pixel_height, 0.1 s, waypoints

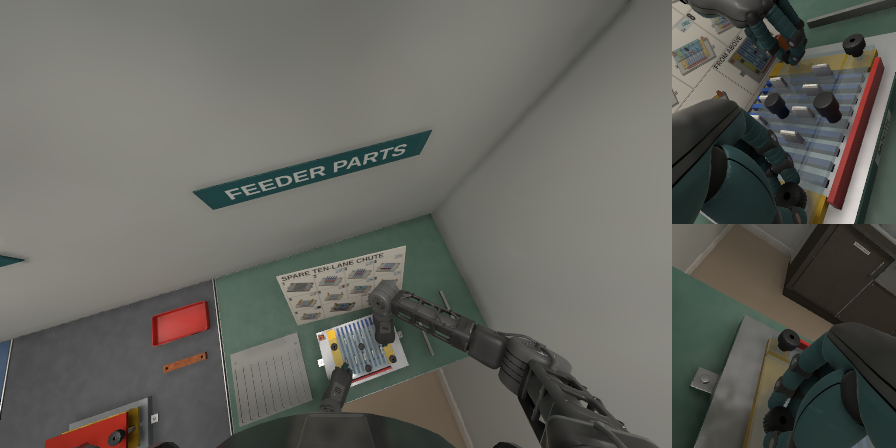R 170 932 -50, 0 100 -1, 10 -1 -100, 16, tips 15 31 124, 24 62 125, 6 63 125, -10 40 61. L 21 932 -200, -1 100 0, -42 0 -91, 16, tips 17 -31 124, 24 -63 125, 6 -61 125, -10 -40 62. Base. Head 0 69. Camera 992, 0 93 36, 100 0 0

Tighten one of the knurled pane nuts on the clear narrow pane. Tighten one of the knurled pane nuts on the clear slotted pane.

R382329061500569500485t502516495i499494498m500493497r500501497 L341377062500568500485t500484495i499507498m500507497r500500497 B500500500 E500499
